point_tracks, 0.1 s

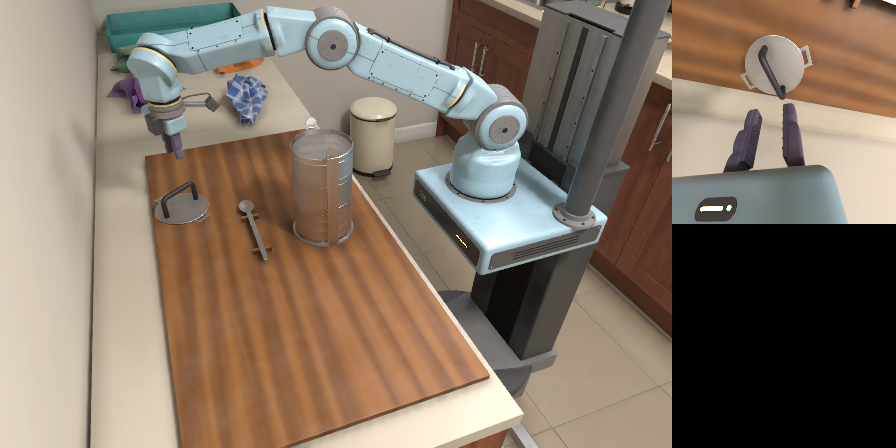R -333 -151 1054, 1 78 62, 71 43 -55, 26. Base. Camera 1544, 0 -78 -62
0: (163.7, 97.2, 0.980)
1: (170.6, 147.1, 1.067)
2: (182.3, 154.8, 1.042)
base: (0.000, 0.000, 0.000)

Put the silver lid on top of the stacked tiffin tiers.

0: (163.4, 115.5, 1.005)
1: (168.6, 163.2, 1.091)
2: (182.5, 170.1, 1.069)
